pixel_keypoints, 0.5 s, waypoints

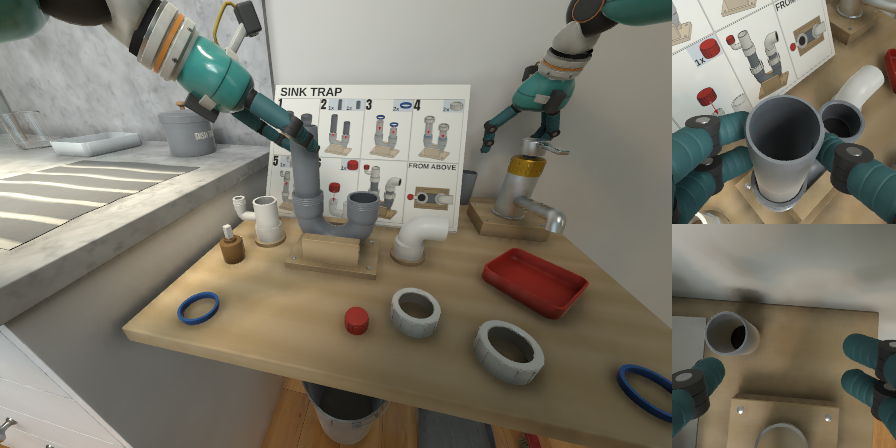R 375 -169 517, 4 58 81, 100 4 -7, 69, tips 0 -44 146, 12 42 147, -12 42 147. L -50 -116 332, 67 33 67, 54 41 -74, 32, tips 0 25 145, 12 -24 146, -12 -25 147. Base. Head -18 30. Camera 258, 0 -87 -49

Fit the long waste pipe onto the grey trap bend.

Rt500500500i500500500m500500500 L379294517470388531459381497t500477492i500519494m500520494 B500500500
